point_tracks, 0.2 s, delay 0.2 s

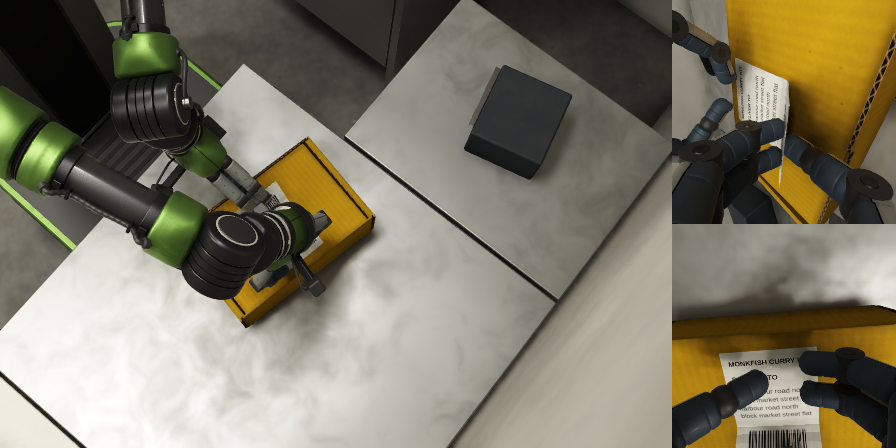R -63 44 1185, 2 24 97, -77 62 -13, 20, tips 0 -19 129, 12 18 131, -12 17 131. L -111 -33 1197, 60 56 57, -45 -35 82, 0, tips 0 6 145, 12 -7 147, -12 -7 146. Base. Camera 2030, 1 -25 -97
0: (280.7, 235.2, 1.069)
1: (299.5, 246.1, 1.188)
2: (276.6, 264.5, 1.183)
3: (0.000, -0.019, 0.129)
4: (0.012, 0.018, 0.131)
5: (-0.012, 0.017, 0.131)
10: (192.8, 145.1, 1.128)
11: (250.8, 196.6, 1.205)
12: (256.3, 201.5, 1.188)
13: (0.000, 0.006, 0.145)
14: (0.012, -0.007, 0.147)
15: (-0.012, -0.007, 0.146)
base: (0.000, 0.000, 0.000)

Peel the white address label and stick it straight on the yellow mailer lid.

0: (283.2, 237.5, 1.089)
1: (301.8, 248.0, 1.208)
2: (279.3, 266.1, 1.203)
3: (0.000, -0.019, 0.130)
5: (-0.012, 0.017, 0.130)
10: (192.4, 145.0, 1.128)
11: (250.5, 196.5, 1.205)
12: (256.0, 201.4, 1.188)
13: (0.000, 0.000, 0.143)
14: (0.012, -0.001, 0.144)
15: (-0.012, 0.000, 0.143)
